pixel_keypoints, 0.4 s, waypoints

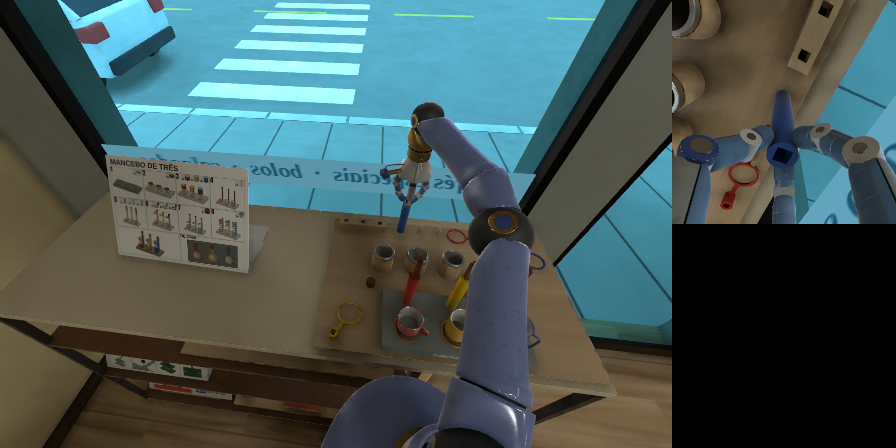R 213 -72 842, 0 68 73, 23 -71 67, 19, tips 0 -18 146, 14 8 146, -16 9 146. Base. Camera 699, 0 -70 -72

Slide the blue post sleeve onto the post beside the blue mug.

R580398471572455480573447469t500512494i485492492m515491492 B500500500
